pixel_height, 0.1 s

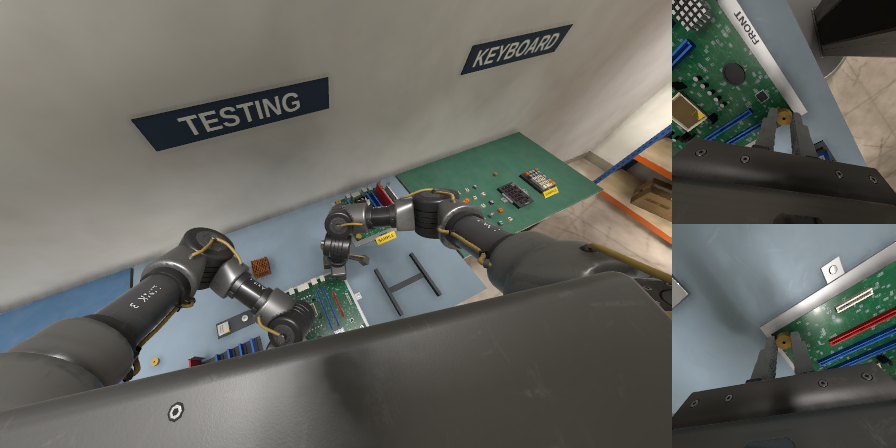R 5 769 293, 0 100 0, 9 0 -100, 20. L -112 771 27, 0 100 0, -38 0 -93, 19. Base. Camera 814, 0 84 55, 100 0 0

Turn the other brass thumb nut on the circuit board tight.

R336272044501556501490 L297357043500557499492 B500500500
